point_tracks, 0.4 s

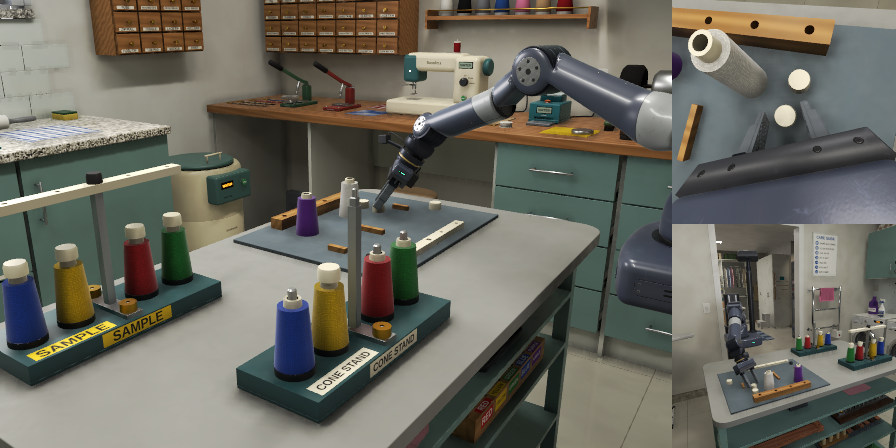R 112 -58 1613, -54 77 33, 14 -30 94, 48. Base. Camera 1274, -1 -95 -31
0: (405.4, 162.9, 1.573)
1: (377.4, 204.0, 1.581)
2: (379.5, 196.9, 1.645)
base: (0.000, 0.000, 0.000)

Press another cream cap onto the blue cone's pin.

0: (405.5, 166.1, 1.576)
1: (377.5, 207.2, 1.584)
2: (379.6, 200.0, 1.648)
